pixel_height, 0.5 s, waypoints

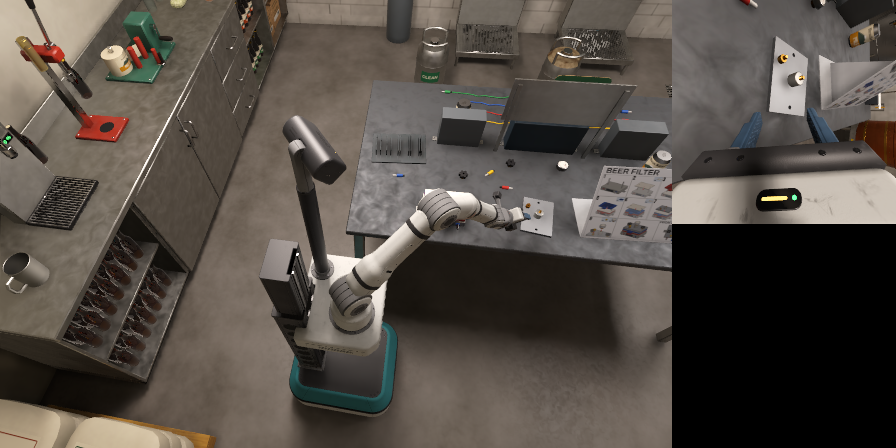R 623 1399 860, 68 66 32, 71 -70 -7, 64. Base. Camera 1493, -5 85 53, 100 6 0

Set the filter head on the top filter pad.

R530219088544526542500
